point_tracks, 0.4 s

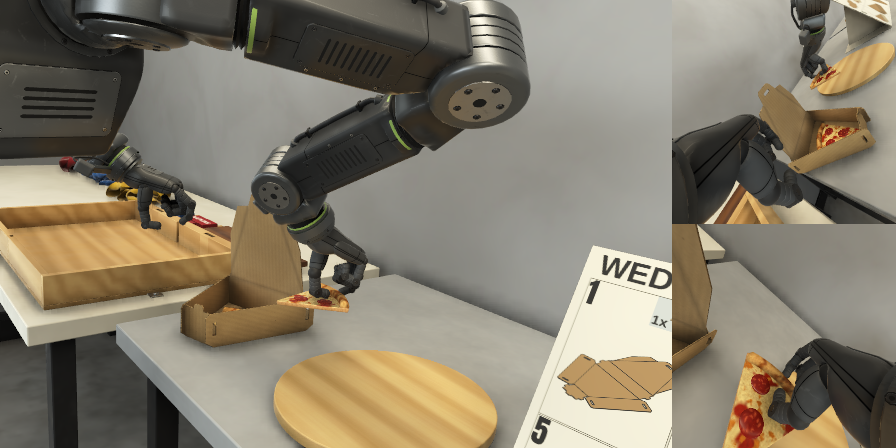R -1 107 868, -6 98 21, 85 -5 52, 9, tips 14 24 90, 15 53 92, 6 38 53, -8 36 47, -18 35 42. L -276 7 1017, 19 96 21, -98 20 1, 18, tips 14 -18 90, 14 -61 92, 5 -36 62, -8 -34 56, -18 -33 50. Base. Camera 1190, 7 -97 -21
0: (339.6, 216.0, 0.843)
1: (325.6, 298.9, 0.861)
2: (342.6, 296.5, 0.876)
3: (0.014, 0.024, 0.090)
4: (0.015, 0.053, 0.092)
5: (0.006, 0.038, 0.053)
6: (-0.008, 0.036, 0.047)
7: (-0.018, 0.035, 0.042)
10: (152.1, 157.1, 0.991)
11: (159.6, 229.3, 1.017)
12: (181.7, 224.8, 1.017)
13: (0.014, -0.018, 0.090)
14: (0.014, -0.061, 0.092)
15: (0.005, -0.036, 0.062)
16: (-0.008, -0.034, 0.056)
17: (-0.018, -0.033, 0.050)
base: (0.000, 0.000, 0.000)

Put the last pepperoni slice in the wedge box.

0: (272.4, 203.9, 0.906)
1: (266.7, 281.3, 0.927)
2: (275.3, 278.0, 0.943)
3: (0.015, 0.029, 0.088)
4: (0.016, 0.045, 0.088)
6: (-0.008, 0.035, 0.048)
10: (152.0, 157.1, 0.991)
11: (159.3, 229.3, 1.017)
12: (181.7, 224.8, 1.017)
14: (0.014, -0.060, 0.092)
16: (-0.008, -0.034, 0.055)
17: (-0.018, -0.033, 0.049)
